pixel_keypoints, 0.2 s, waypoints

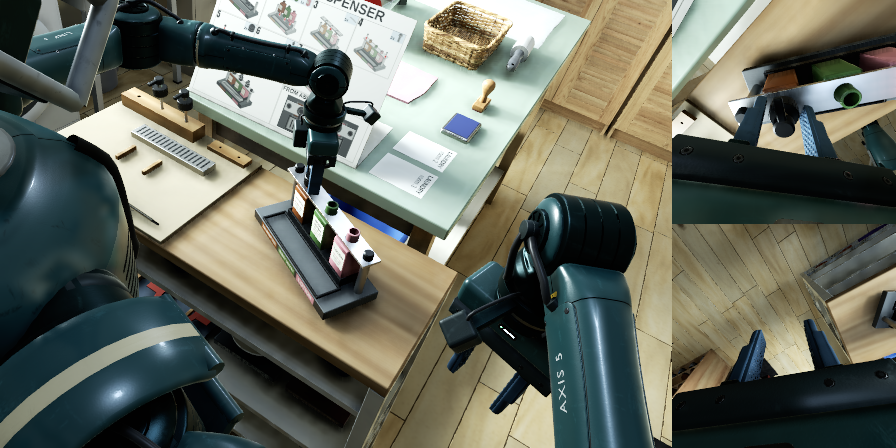R 147 158 542, -17 71 69, -65 -60 46, 46. L -41 -81 958, -16 71 69, 9 70 -70, 40. Base. Camera 1536, 16 -71 -69

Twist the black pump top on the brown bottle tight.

R691625499 L487336487478438488476406489 B500500500
